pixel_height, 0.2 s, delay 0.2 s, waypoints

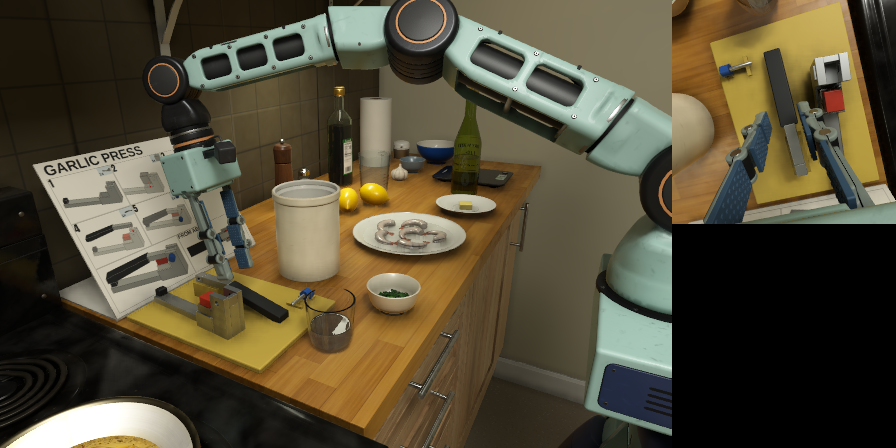R -168 312 661, 24 96 -13, -51 1 -86, 35. Base. Camera 401, -1 36 93, 100 2 0

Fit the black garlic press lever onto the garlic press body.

R236278060500499500500 B500500500
